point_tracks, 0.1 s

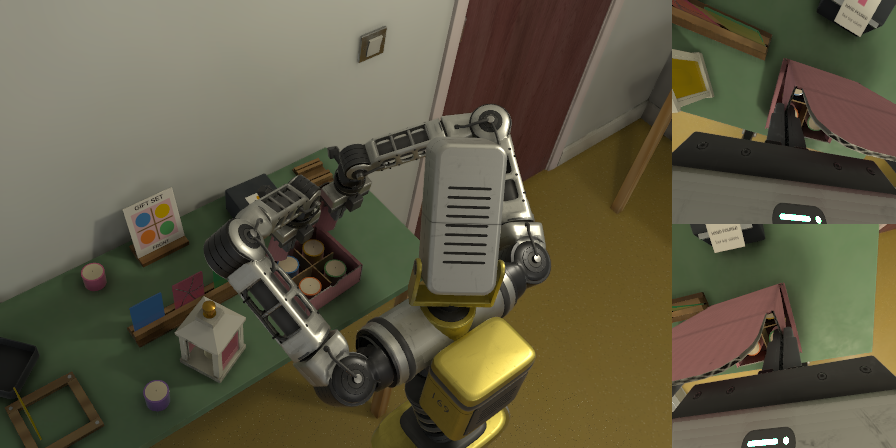R 2 -25 1861, -19 52 83, 78 -43 45, 2. L -108 46 1792, -19 52 83, 71 -52 48, 2. Base. Camera 1592, 7 -64 -76
0: (346.4, 183.9, 1.761)
1: (332.4, 214.5, 1.856)
2: (339.7, 210.6, 1.865)
10: (294.9, 215.6, 1.692)
11: (290.6, 241.0, 1.797)
12: (283.4, 246.1, 1.786)
base: (0.000, 0.000, 0.000)

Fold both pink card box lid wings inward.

0: (359.7, 206.0, 1.760)
1: (337.5, 226.6, 1.860)
2: (345.6, 222.6, 1.871)
10: (310.0, 236.8, 1.692)
11: (297.4, 251.5, 1.802)
12: (290.0, 257.5, 1.791)
